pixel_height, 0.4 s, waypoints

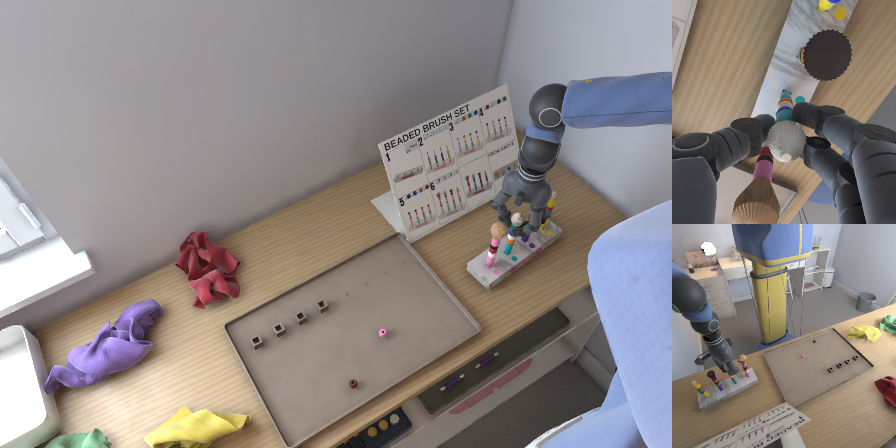R 373 1100 837, -1 100 0, 82 1 -58, 9, tips 0 -18 177, 15 16 178, -15 10 178. Base. Camera 1258, -5 79 61, 100 6 0

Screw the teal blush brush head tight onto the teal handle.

R514223158500540500491t500524489i500480492m500485493 B500500500
